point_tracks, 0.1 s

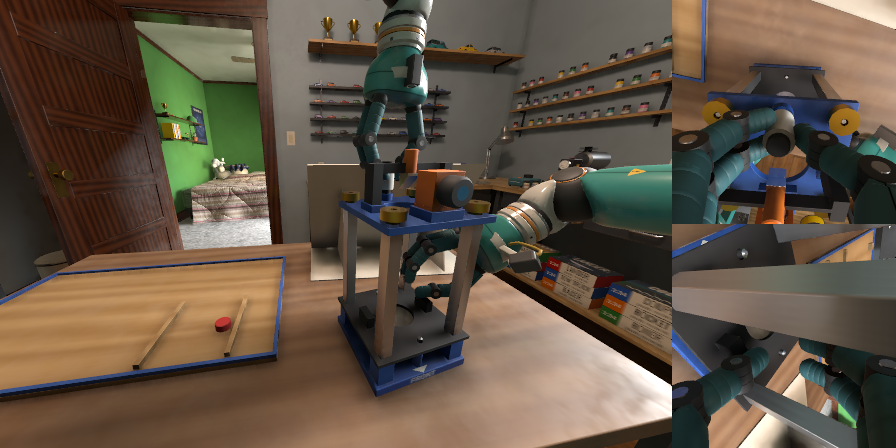R 127 89 349, -81 54 21, -58 -78 -22, 22, tips 0 -20 146, 12 19 146, -12 19 146. L 78 -80 332, -3 96 26, 94 -6 32, 10, tips 0 14 145, 12 -14 146, -12 -14 146. Base. Head 19 17. Camera 286, 0 -96 -30
0: (490.6, 239.1, 0.324)
1: (423.4, 289.5, 0.354)
2: (410.0, 270.0, 0.345)
3: (0.000, -0.020, 0.146)
4: (0.012, 0.019, 0.146)
5: (-0.012, 0.019, 0.146)
10: (396.3, 77.1, 0.300)
11: (396.6, 169.3, 0.337)
12: (378.7, 168.8, 0.327)
13: (0.000, 0.014, 0.145)
14: (0.012, -0.014, 0.146)
15: (-0.012, -0.014, 0.146)
base: (0.000, 0.000, 0.000)
head: (0.339, 0.301)

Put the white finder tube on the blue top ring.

0: (490.3, 239.5, 0.324)
1: (423.6, 290.4, 0.354)
2: (409.3, 269.6, 0.345)
3: (0.000, -0.022, 0.146)
10: (395.8, 83.3, 0.302)
11: (393.2, 174.2, 0.337)
12: (381.5, 174.0, 0.331)
13: (0.000, -0.010, 0.133)
14: (0.012, 0.006, 0.138)
15: (-0.012, 0.006, 0.137)
